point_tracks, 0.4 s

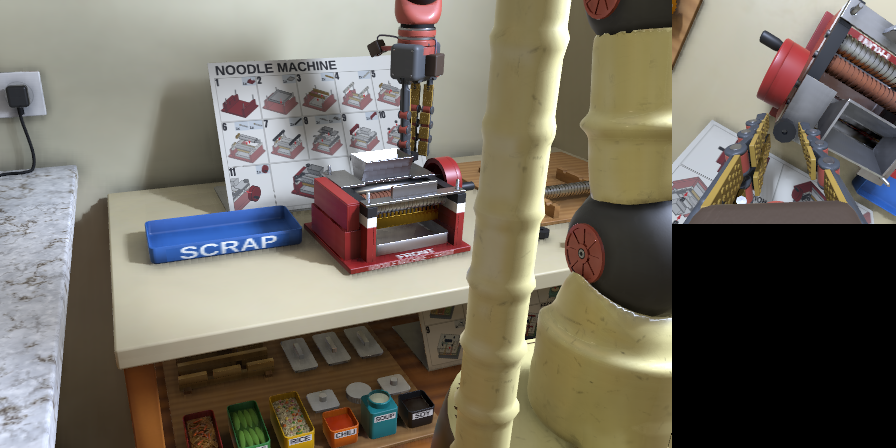R 136 -141 1106, 0 93 37, -57 31 -77, 34. Camera 432, 0 -92 -38
0: (413.7, 77.0, 1.061)
1: (417.4, 141.7, 1.127)
2: (403.2, 148.0, 1.085)

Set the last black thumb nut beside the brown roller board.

0: (412.9, 76.9, 1.061)
1: (416.5, 142.6, 1.120)
2: (403.2, 147.0, 1.091)
